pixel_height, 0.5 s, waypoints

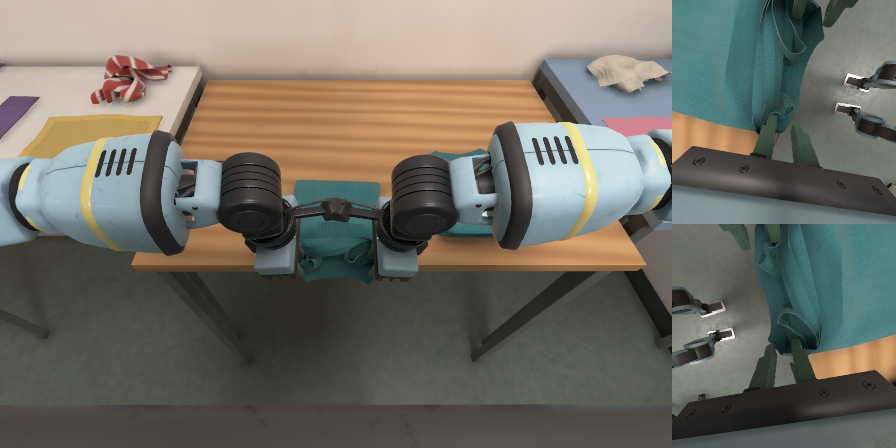R 66 482 269, -15 98 14, 0 -14 99, 22. L -67 481 272, 14 98 14, -1 14 -99, 22. Base. Head 0 54. Camera 513, 0 81 59, 100 0 0

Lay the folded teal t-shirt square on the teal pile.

R376273031507500500503 L294271032507500500503 B500500500 E500500
